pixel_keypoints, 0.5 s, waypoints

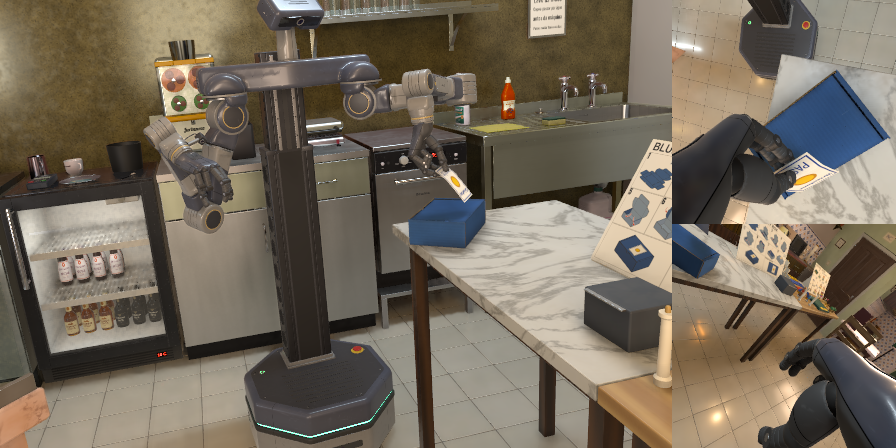R -307 -64 1541, 29 95 11, 75 -15 -64, 71, tips 16 4 124, 23 89 125, 6 90 125, -10 40 66, -21 39 60. L 286 -146 1604, 66 75 -9, 61 -60 -51, 0, tips 15 -41 124, 23 -52 125, 6 -53 125, -10 -43 56, -22 -42 51. Base. Camera 1335, -8 -96 -28

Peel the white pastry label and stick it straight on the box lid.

R365396499370467498389458501t500500500i500500500m500500500r500500499l500500500 L574369499609413498601423500t500491497i499505498m500503499r500500500l500500500 B500499500
